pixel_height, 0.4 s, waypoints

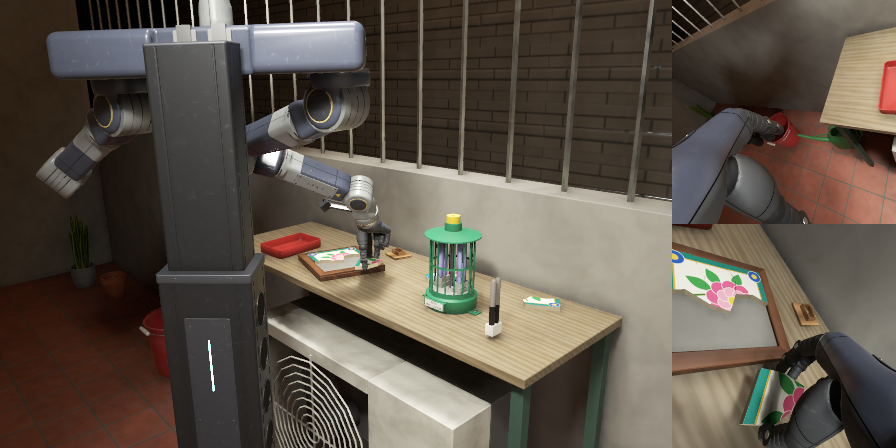R 74 505 1430, 1 100 0, 34 0 94, 55, tips 15 9 124, 24 79 125, 6 81 125, -10 43 56, -22 42 51. L -445 238 1569, 0 100 0, -8 0 -100, 96, tips 15 12 123, 21 -106 124, 4 -106 125, -13 -107 122, -28 -104 102. Base. Camera 568, -1 27 96, 100 3 0

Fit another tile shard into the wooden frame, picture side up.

R362257063499445502485t501516499i500492499m500493499r500500500l500500500 L178157330500500500500 B500500500
